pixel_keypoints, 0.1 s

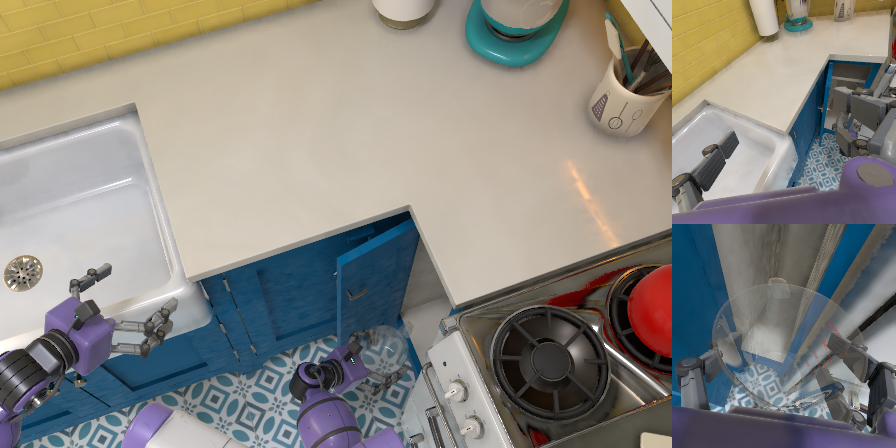R 122 322 1747, 75 -13 64, 46 80 -38, 113. L -325 111 1179, 50 -44 75, 82 52 -24, 128. Camera 2206, 0 -42 -91

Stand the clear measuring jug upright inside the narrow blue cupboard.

R512715511536665509559727512 L251657500339634500273562500
